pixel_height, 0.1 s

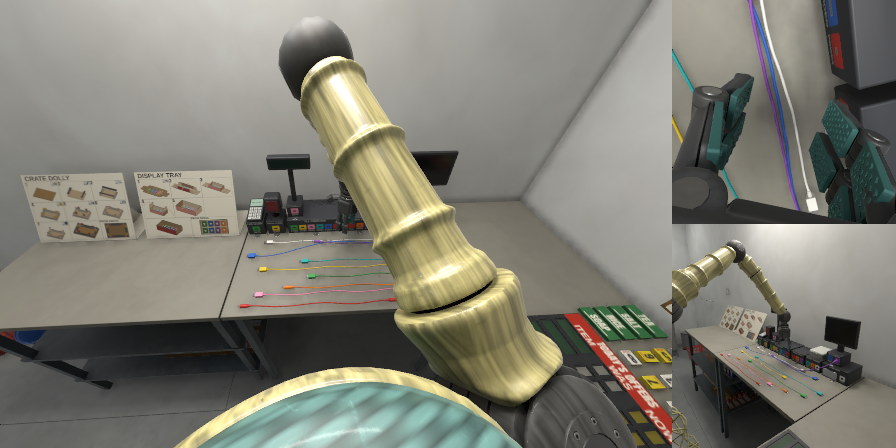R 41 659 733, -4 100 3, 47 -1 88, 60. Base. Head -27 42. Camera 763, 0 67 74, 100 0 0

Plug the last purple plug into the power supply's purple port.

R331226093500481500500 B500500500
